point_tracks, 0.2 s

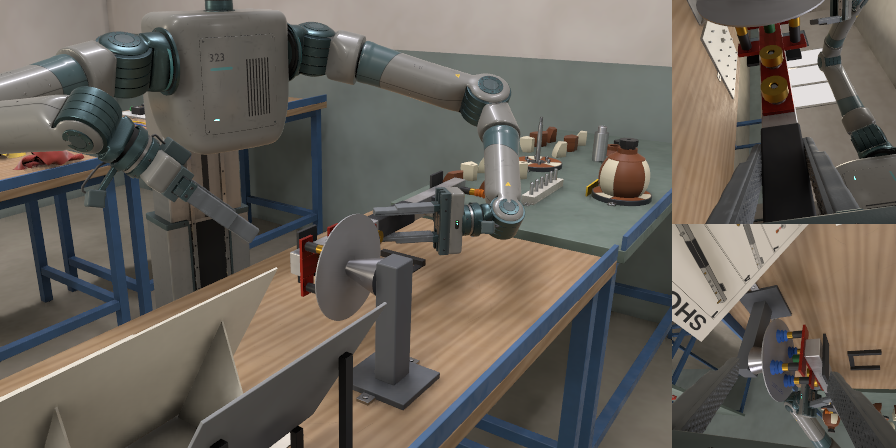R -152 -3 1046, 68 52 51, -44 -27 86, 100. L 86 2 1364, -99 6 -13, -1 -94 -33, 43. Base. Camera 648, -1 -94 -33
0: (171.6, 177.1, 0.984)
1: (248.2, 231.9, 0.994)
2: (223.4, 210.7, 1.097)
10: (437.2, 220.5, 1.380)
11: (378.7, 208.8, 1.354)
12: (378.3, 238.7, 1.375)
base: (0.000, 0.000, 0.000)

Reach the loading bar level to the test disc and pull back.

0: (171.3, 176.9, 0.984)
1: (247.9, 231.7, 0.994)
2: (223.1, 210.5, 1.097)
10: (436.4, 219.1, 1.382)
11: (378.1, 209.6, 1.356)
12: (377.7, 234.8, 1.373)
